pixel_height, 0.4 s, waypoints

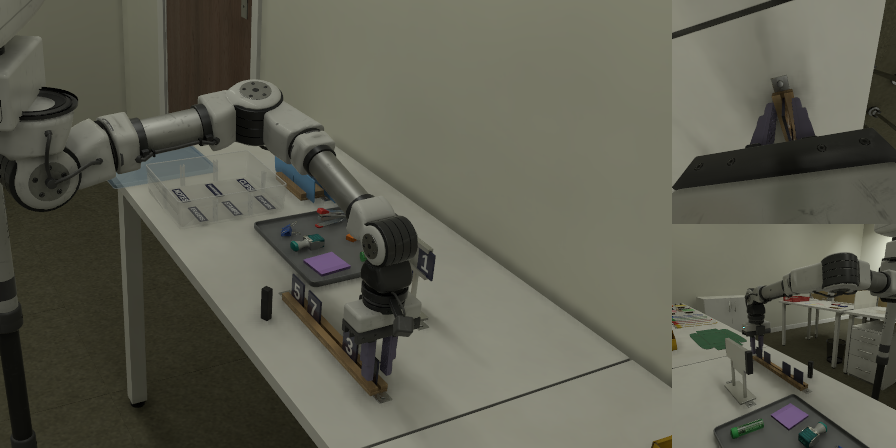R 117 805 1118, 1 100 0, -87 1 -49, 23. Camera 846, 3 45 89, 100 -7 0

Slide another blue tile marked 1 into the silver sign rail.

R376368041500500500477
